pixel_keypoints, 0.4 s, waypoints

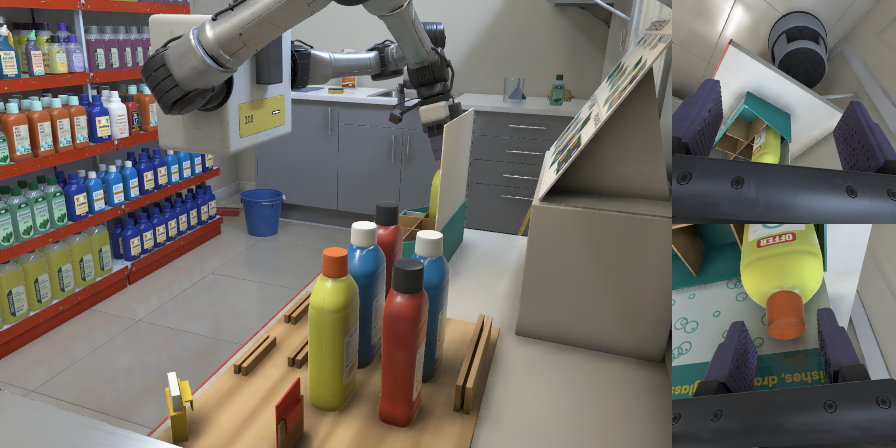R 235 -156 1221, 26 94 21, 39 -30 87, 52. L 219 -294 1462, -2 95 32, 100 0 6, 94. Camera 461, 2 -95 -32

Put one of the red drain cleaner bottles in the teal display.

R584289435592383431601374441 L587254500
